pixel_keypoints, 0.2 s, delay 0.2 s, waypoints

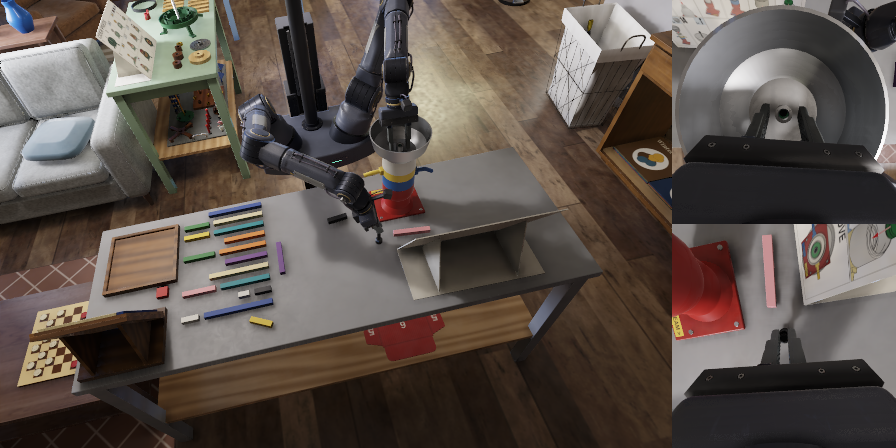R 140 11 1339, 45 52 73, 11 78 -62, 11. L 198 -245 1281, 12 86 49, -99 14 -1, 40. Base. Camera 1151, -8 -62 -78

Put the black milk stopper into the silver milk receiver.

R527472496541498494542505499 L560322495553382496572377496 B500499500
